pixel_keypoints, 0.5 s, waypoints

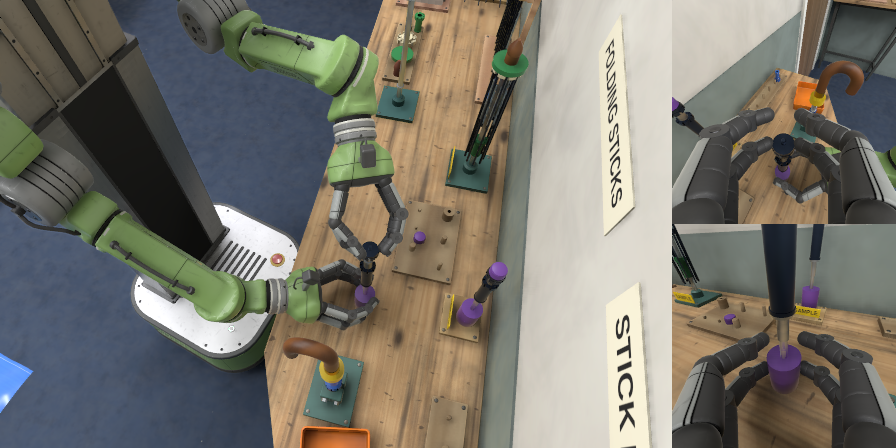R 53 126 830, 95 2 32, 15 85 -50, 29, tips 18 -23 147, 18 22 147, -18 23 146, -18 -23 147. L 50 33 657, 14 99 5, -99 15 -6, 20, tips 18 18 147, 18 -18 146, -18 -19 147, -18 19 146. Base. Camera 832, -2 -50 -87

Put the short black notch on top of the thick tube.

R464605501526582503530623499t500500500i500500500m500491497r500510498 L522415512518541512549534512t500500500i500500500m500509498r500492498
